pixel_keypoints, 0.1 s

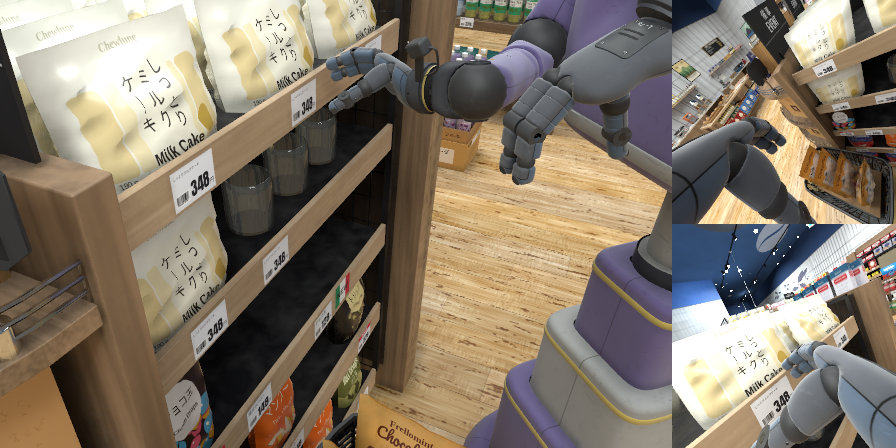R 2 -193 808, -93 27 24, -1 -68 73, 83, tips 17 -11 104, 26 92 107, 7 92 107. L 198 -59 489, -1 83 56, 95 -18 27, 83, tips 17 11 104, 26 -92 107, 7 -92 107. Camera 808, 1 -83 -56

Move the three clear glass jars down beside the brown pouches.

R572267476481322479492275487t500500500i500500500m500500500 L768176500
